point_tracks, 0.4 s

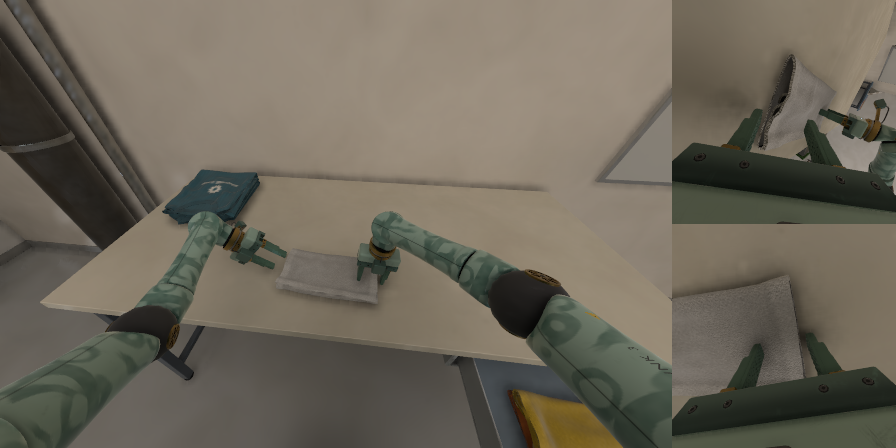R 106 165 682, -12 75 65, 99 17 -2, 60. L -184 110 693, 76 47 45, 65 -59 -48, 60. Base. Head 7 40. Camera 1401, 0 -77 -64
0: (379.4, 250.6, 0.604)
1: (356.8, 274.9, 0.683)
2: (382.6, 279.4, 0.681)
10: (238.6, 241.6, 0.639)
11: (282.4, 251.7, 0.674)
12: (268.9, 264.9, 0.712)
base: (0.000, 0.000, 0.000)
head: (0.122, 0.699)

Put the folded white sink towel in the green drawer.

0: (379.0, 251.4, 0.607)
1: (356.8, 275.8, 0.685)
2: (382.6, 280.1, 0.683)
10: (249.9, 234.2, 0.632)
11: (289.1, 253.3, 0.678)
12: (270.7, 262.1, 0.711)
head: (0.125, 0.699)
